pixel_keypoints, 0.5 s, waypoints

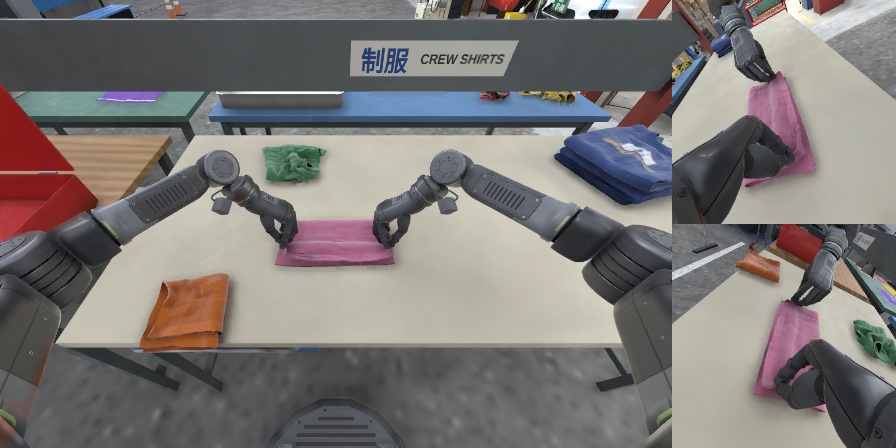R 127 46 642, 0 81 59, -98 -10 14, 0, tips 12 39 124, 22 49 125, 8 51 125, -13 47 122, -28 49 109. L -132 47 641, 0 81 59, -98 10 -14, 0, tips 13 -50 122, 22 -47 125, 4 -52 126, -13 -47 122, -28 -48 109. Base. Head 0 45. Camera 1356, 0 -66 -75

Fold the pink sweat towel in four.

R557478497554534514547533514t509543474i497477487m497487493l500500500 L438478499440536514452533515t509463475i496523487m501515492r500500500l500500500 B500500500
